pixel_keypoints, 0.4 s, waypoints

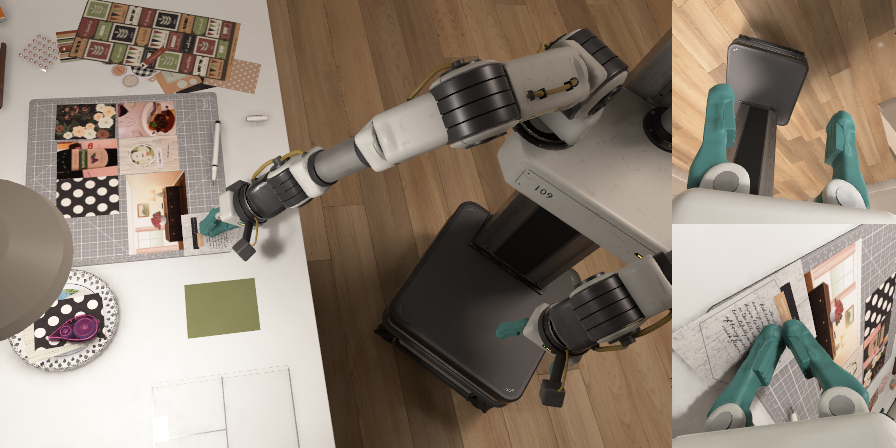R -213 7 1018, -77 36 53, -62 -22 -75, 0. L 273 174 842, -15 42 90, -81 -58 14, 72. Camera 963, 15 -42 -89

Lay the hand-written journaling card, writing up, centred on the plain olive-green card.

R428464502384506502375502502 L735649500665654500720714500
